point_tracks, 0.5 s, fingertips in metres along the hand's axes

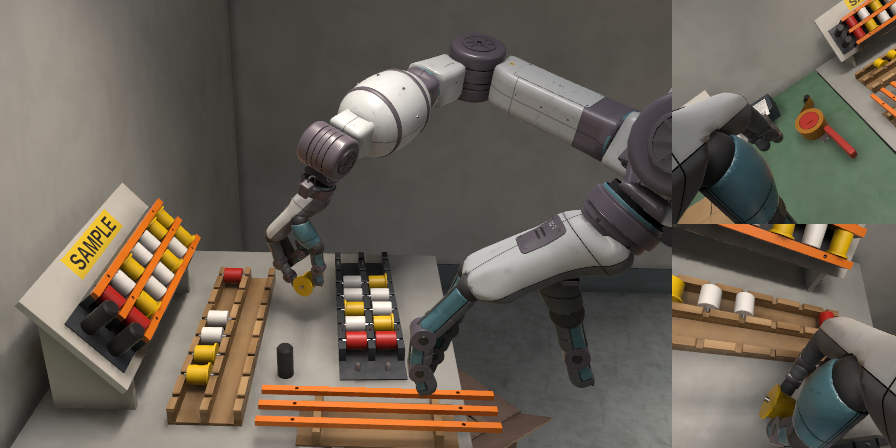R -56 100 1292, 29 93 24, -84 12 53, 14, tips 21 34 153, 23 81 155, 9 55 79. L 155 134 641, 0 91 42, 100 2 -4, 119, tips 22 14 152, 30 -130 154, 6 -130 154. Base. Camera 726, 0 -91 -42
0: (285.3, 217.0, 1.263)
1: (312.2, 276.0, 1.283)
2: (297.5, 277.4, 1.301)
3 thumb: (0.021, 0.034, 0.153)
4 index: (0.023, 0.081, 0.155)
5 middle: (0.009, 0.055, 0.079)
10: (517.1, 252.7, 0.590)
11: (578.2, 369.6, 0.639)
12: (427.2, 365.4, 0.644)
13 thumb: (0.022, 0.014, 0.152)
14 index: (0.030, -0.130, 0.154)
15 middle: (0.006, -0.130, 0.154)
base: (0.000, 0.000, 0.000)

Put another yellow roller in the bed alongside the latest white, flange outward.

0: (327.3, 194.2, 1.366)
1: (337.3, 254.3, 1.366)
2: (333.7, 253.6, 1.385)
3 thumb: (0.022, 0.042, 0.151)
4 index: (0.024, 0.073, 0.153)
10: (517.2, 252.6, 0.590)
11: (578.5, 369.6, 0.638)
12: (427.4, 365.5, 0.644)
